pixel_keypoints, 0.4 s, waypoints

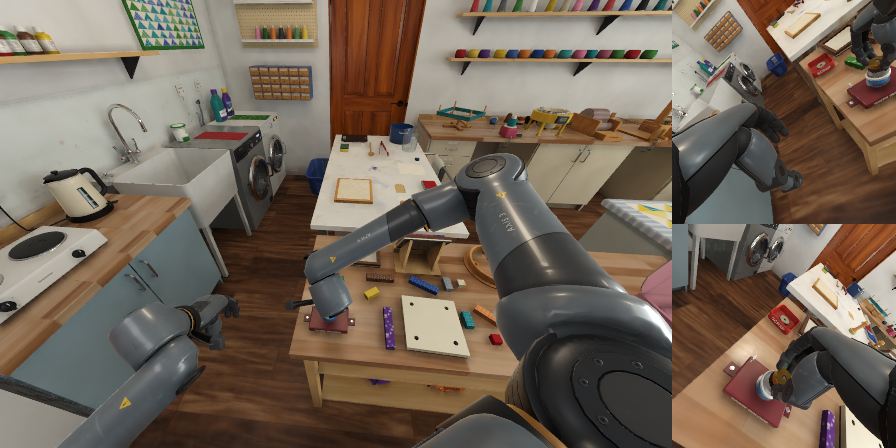R -24 235 659, 0 79 62, 2 -62 79, 22, tips 17 26 123, 25 64 124, 6 66 124, -13 40 59. L -266 250 541, 1 78 63, 2 63 -78, 58, tips 17 -10 124, 27 -84 125, 6 -84 124, -13 -40 66. Base. Camera 691, 0 -78 -63

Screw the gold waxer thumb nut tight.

R491579503487620520495614487t501516496i500495499m500493498r500501499 L372611501385675507395632496t499501500i500500500m500500500r500500500 B500500499
